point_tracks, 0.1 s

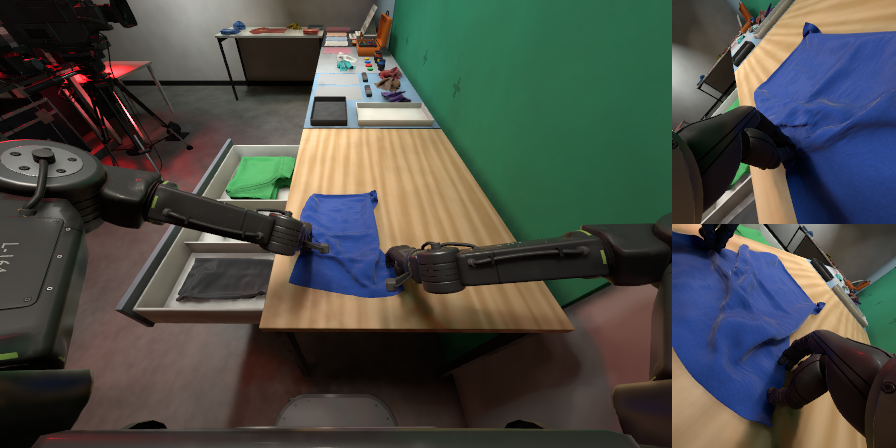R 147 123 573, 0 66 75, -18 -74 65, 33, tips 12 17 104, 18 62 105, 4 63 105, -11 62 102, -23 64 92. L -80 66 615, 0 67 75, -9 74 -66, 0, tips 12 -37 104, 19 -44 106, 4 -38 104, -11 -38 103, -23 -40 92. Base. Head 0 48. Camera 672, 0 -67 -74
0: (403.2, 243.3, 0.483)
1: (396.2, 280.6, 0.556)
2: (389.0, 262.4, 0.590)
3: (0.012, 0.017, 0.104)
4: (0.018, 0.062, 0.105)
5: (0.004, 0.063, 0.105)
6: (-0.011, 0.062, 0.102)
7: (-0.023, 0.064, 0.092)
10: (300.8, 216.9, 0.526)
11: (305.2, 249.9, 0.608)
12: (306.4, 244.0, 0.622)
13: (0.012, -0.037, 0.104)
14: (0.019, -0.044, 0.106)
15: (0.004, -0.038, 0.104)
16: (-0.011, -0.038, 0.103)
17: (-0.023, -0.040, 0.092)
base: (0.000, 0.000, 0.000)
head: (-0.001, 0.837)

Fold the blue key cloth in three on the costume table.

0: (404.1, 245.3, 0.482)
1: (395.8, 283.0, 0.553)
2: (390.8, 264.3, 0.589)
3: (0.012, 0.017, 0.105)
5: (0.004, 0.062, 0.105)
10: (297.7, 216.5, 0.527)
11: (302.5, 249.5, 0.610)
12: (303.6, 243.5, 0.623)
13: (0.019, -0.073, 0.078)
14: (0.015, -0.019, 0.092)
15: (0.004, -0.028, 0.098)
17: (-0.023, -0.041, 0.092)
